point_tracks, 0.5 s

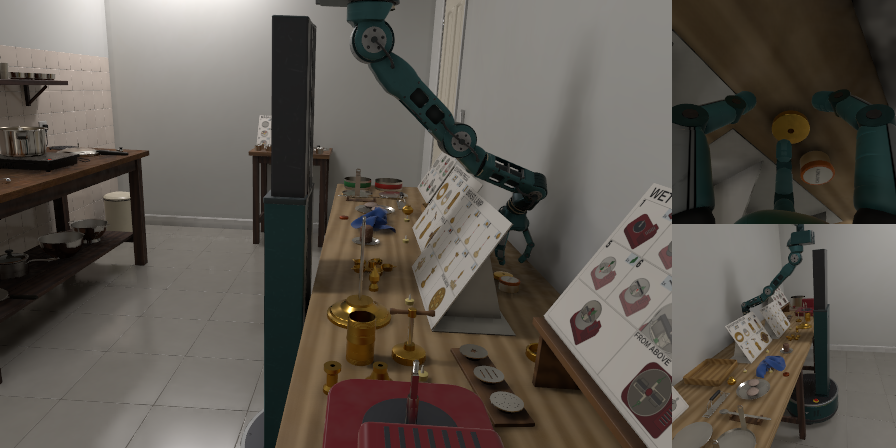R 522 100 1528, -3 96 27, 37 26 -89, 64, tips 0 -40 153, 35 20 153, -35 20 153. Base. Camera 535, 4 -96 -26
0: (511.3, 217.9, 1.496)
1: (497.4, 251.6, 1.566)
2: (515.9, 260.4, 1.491)
3: (0.000, -0.040, 0.153)
4: (0.035, 0.020, 0.153)
5: (-0.035, 0.020, 0.153)
base: (0.000, 0.000, 0.000)

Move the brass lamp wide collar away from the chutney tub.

0: (509.8, 219.1, 1.455)
1: (494.1, 254.0, 1.522)
2: (515.9, 262.7, 1.450)
